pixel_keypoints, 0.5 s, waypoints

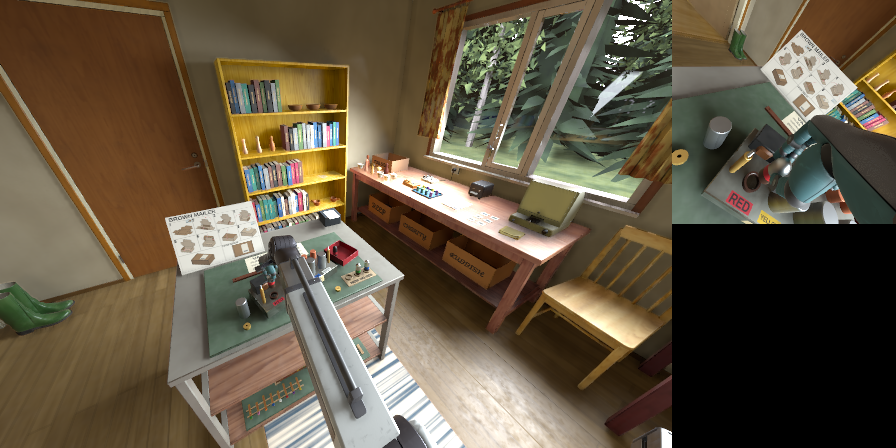R -260 208 879, 0 86 51, -70 -37 62, 16, tips 15 31 122, 24 62 123, 7 63 122, -8 29 65, -16 31 57. Base. Camera 797, 0 -86 -51

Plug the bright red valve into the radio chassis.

R430556529437593533434589522t501515495i499495499m499491496r499500499l501500501 B500500500
